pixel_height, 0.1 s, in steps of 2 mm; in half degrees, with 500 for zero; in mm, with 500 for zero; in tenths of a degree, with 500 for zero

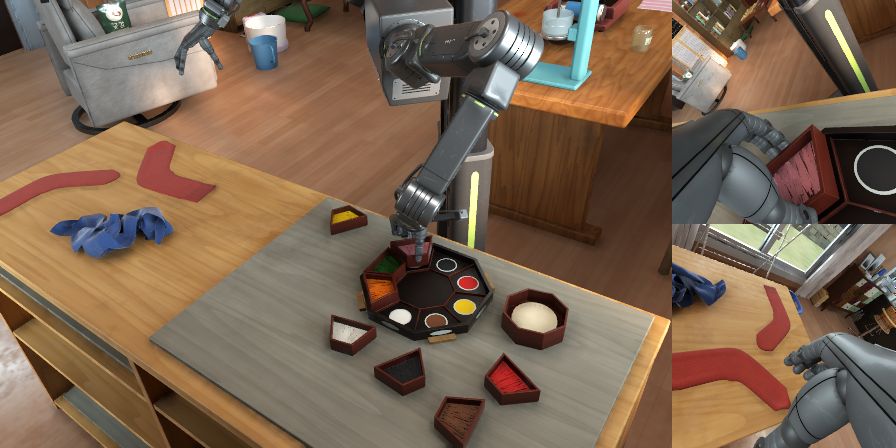R -394 546 1446, 0 100 0, -100 0 -10, 81, tips 13 -10 103, 18 89 104, 3 90 105, -11 90 102, -24 88 86. L 94 768 945, -1 100 -1, 12 0 -99, 52, tips 13 -6 105, 20 -71 105, 5 -71 105, -9 -35 47, -18 -35 43. Base. Camera 1681, -5 59 80, 100 9 0

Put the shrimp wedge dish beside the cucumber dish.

R200067567500500500500 L414248453500500500485t501483499i499509499m500509498r500500500l500500500 B500500500
